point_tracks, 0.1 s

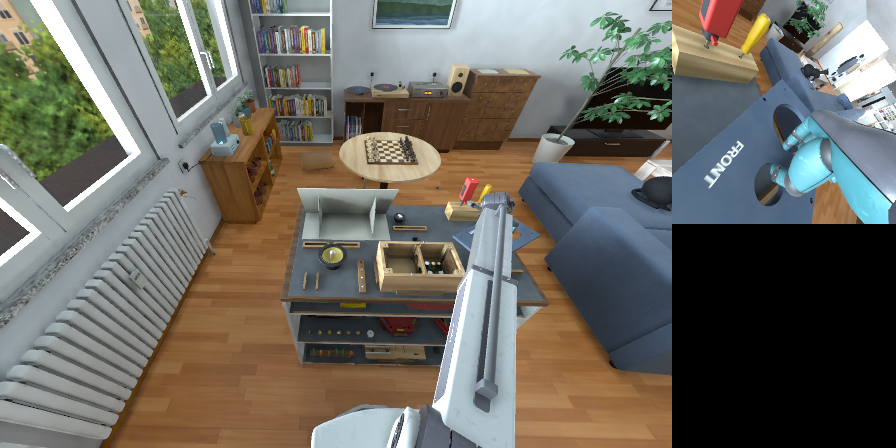R 632 48 985, 8 81 59, 87 -34 36, 3, tips 16 35 121, 15 75 123, 7 32 71, -8 28 65, -17 31 56. Base. Camera 879, 0 -73 -69
0: (503.3, 209.7, 0.915)
1: (491.7, 236.0, 0.981)
2: (495.5, 233.9, 0.989)
3: (0.016, 0.035, 0.121)
4: (0.015, 0.075, 0.123)
5: (0.007, 0.032, 0.071)
6: (-0.008, 0.028, 0.065)
7: (-0.017, 0.031, 0.056)
base: (0.000, 0.000, 0.000)

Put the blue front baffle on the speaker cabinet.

0: (498.8, 209.8, 0.910)
1: (488.5, 236.0, 0.977)
2: (491.0, 233.7, 0.986)
3: (0.019, 0.060, 0.110)
4: (0.018, 0.047, 0.117)
6: (-0.008, 0.028, 0.064)
7: (-0.017, 0.031, 0.057)
